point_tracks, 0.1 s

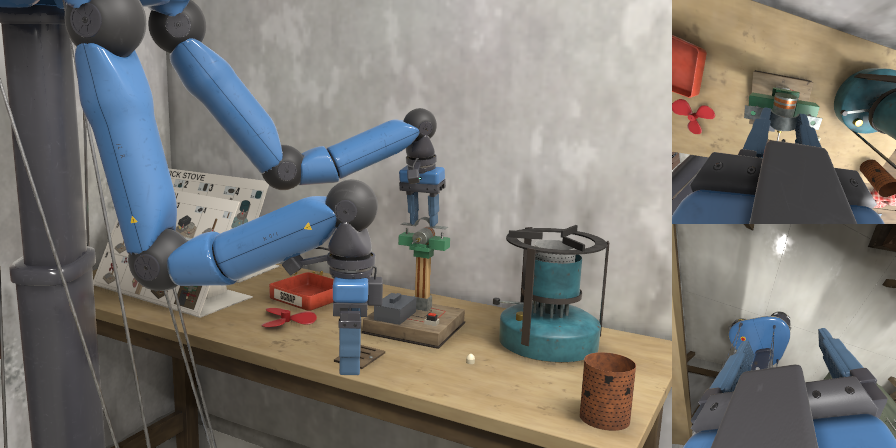R 22 191 1145, 0 97 24, -4 24 -97, 94. L 205 -12 1786, 8 93 35, 88 10 -47, 38. Base. Camera 666, 0 -97 -24
0: (350.1, 274.1, 1.117)
1: (350.3, 336.4, 1.201)
2: (348.6, 366.8, 1.090)
10: (420.7, 168.6, 1.744)
11: (434.7, 219.1, 1.772)
12: (411.5, 216.8, 1.799)
base: (0.000, 0.000, 0.000)

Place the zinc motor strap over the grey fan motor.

0: (349.8, 274.0, 1.117)
1: (350.1, 336.3, 1.200)
2: (348.3, 366.7, 1.090)
10: (420.2, 171.3, 1.746)
11: (432.6, 221.6, 1.776)
12: (412.7, 219.6, 1.799)
